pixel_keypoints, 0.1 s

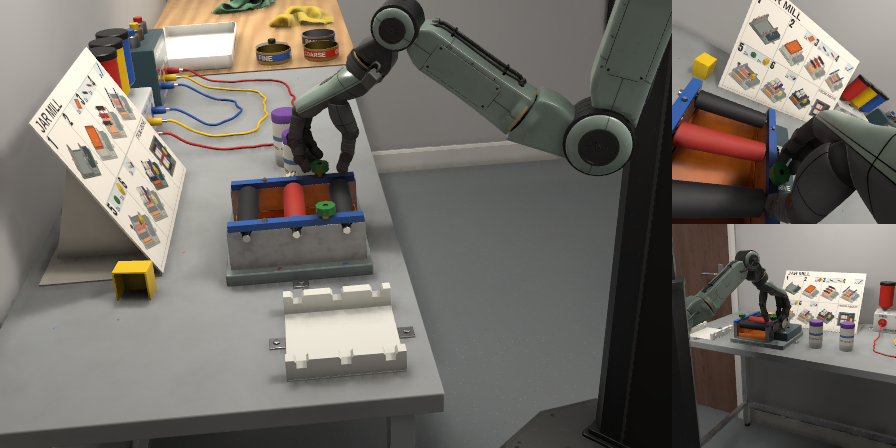R -19 -102 1377, 5 89 46, -94 -12 33, 40, tips 19 26 148, 28 86 150, 5 84 150, -16 83 145. Base. Camera 646, -5 -89 -45

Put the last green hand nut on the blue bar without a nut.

R495295512517402510481397511t500499500i500500500m500501500r500504500
